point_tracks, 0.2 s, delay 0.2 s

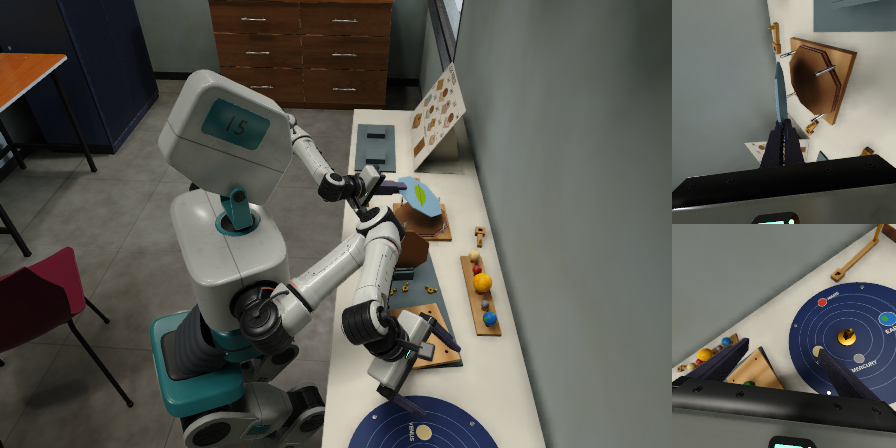R 194 298 911, 57 54 61, -53 82 -23, 128. L 193 -107 1400, 79 -4 61, -43 67 61, 4. Base. Camera 986, -1 -75 -67
0: (405.3, 353.6, 0.837)
1: (453.1, 343.4, 0.928)
2: (416.2, 411.5, 0.894)
10: (369.7, 186.8, 1.327)
11: (397.8, 189.8, 1.407)
12: (401.9, 184.1, 1.392)
base: (0.000, 0.000, 0.000)

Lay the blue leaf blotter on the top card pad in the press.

0: (405.1, 353.7, 0.837)
1: (452.9, 343.3, 0.928)
2: (416.1, 411.4, 0.894)
10: (371.9, 190.4, 1.323)
11: (400.4, 192.9, 1.401)
12: (403.9, 188.2, 1.389)
